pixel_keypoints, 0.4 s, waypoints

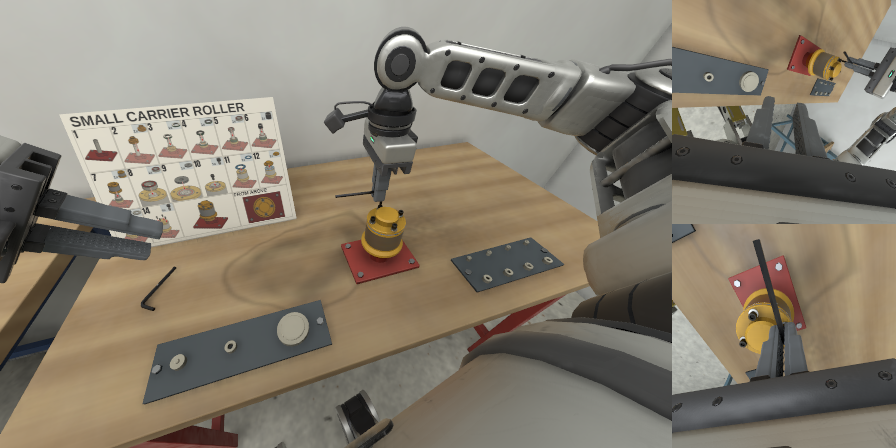R 81 -60 430, 0 72 70, -17 -69 71, 4. L -211 16 243, 63 28 73, 63 -73 -26, 23. Base. Camera 422, 0 -72 -70

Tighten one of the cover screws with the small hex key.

R555361487549457503539453477 L116462503316500503300541502 B500500500
